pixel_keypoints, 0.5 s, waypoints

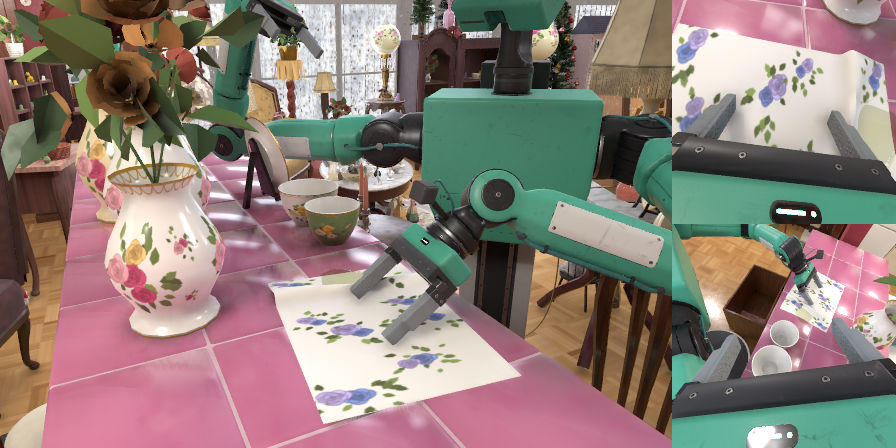R -74 -340 927, 51 75 -42, -61 -3 -79, 110. L 52 111 653, -73 69 1, -30 -33 90, 110. Camera 350, -2 -94 -35

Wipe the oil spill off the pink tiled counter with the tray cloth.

R430172500481242500435209500 L571502611502555618521616629
